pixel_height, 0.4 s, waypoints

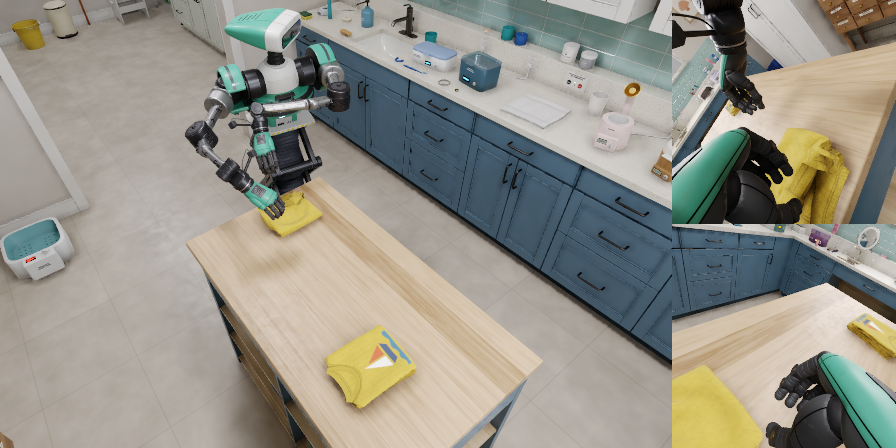R -261 1050 1182, 15 95 27, 86 0 -50, 24, tips 15 27 124, 21 67 125, 4 66 125, -13 67 122, -28 69 109. L -316 1046 1405, 15 99 -8, -9 9 99, 25, tips 15 -27 124, 21 -67 125, 4 -66 125, -13 -67 122, -28 -69 109. Base. Camera 1200, -3 69 72, 100 5 0

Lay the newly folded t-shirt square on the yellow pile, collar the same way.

R275207150500500500499t500499500i500500500m500501500r500500500l500500500 L266168155500500500501t500500500m500500500r500500500l500500500 B500494509
